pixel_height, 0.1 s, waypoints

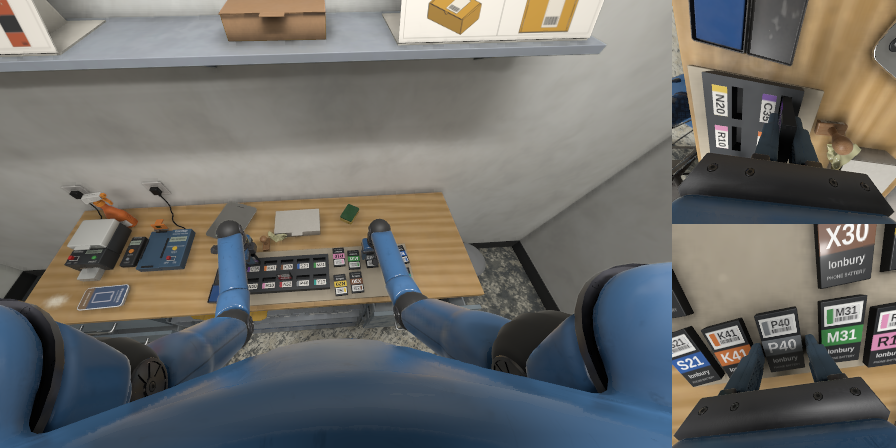R 155 912 418, 0 100 0, -100 0 -9, 58. L -351 859 378, 0 100 1, -7 -1 100, 18. Base. Camera 947, 0 84 54, 100 0 0

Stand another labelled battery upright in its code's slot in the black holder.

R370255032500500500500 L250258084499500502496 B500500500
